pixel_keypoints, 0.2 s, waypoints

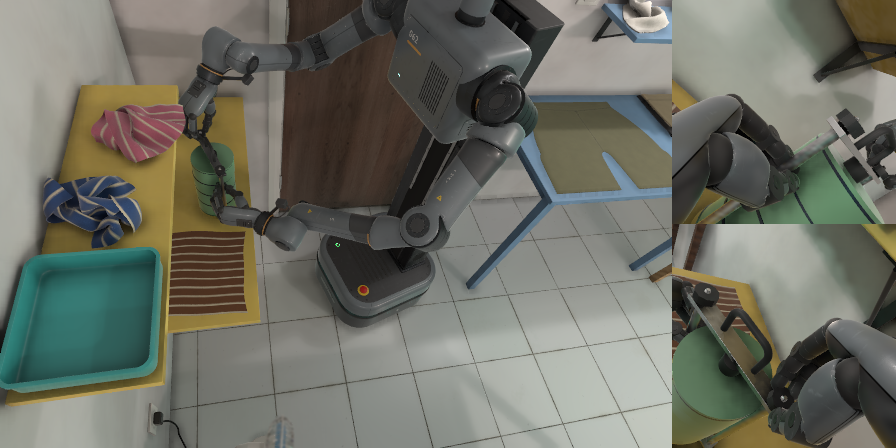R -352 -240 1074, -16 58 80, -58 60 -56, 16, tips 13 30 123, 25 63 124, 6 63 124, -13 40 61. L -300 -96 1086, -47 -77 43, 87 -32 37, 0, tips 17 -41 123, 24 -52 124, 6 -50 124, -13 -54 121. Base. Camera 1026, 14 -56 -82

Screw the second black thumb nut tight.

R360305499368359495362364503t508527489i499486495m500487494r500500498 L403496499390443499383446499t505476489i498519491m500498501r500505497
